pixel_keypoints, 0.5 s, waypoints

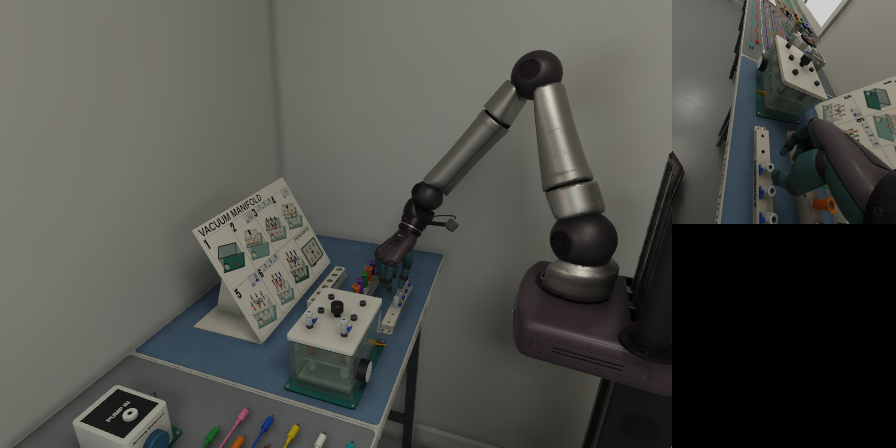R 148 154 1083, 1 92 39, -78 25 -57, 12, tips 15 28 124, 15 66 126, 6 43 74, -10 40 66, -22 39 59. Base. Camera 643, -1 -92 -39

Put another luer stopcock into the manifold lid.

R560542514564602516553609512t500500500i500500499m500500500r500500500l500500500 B500500500
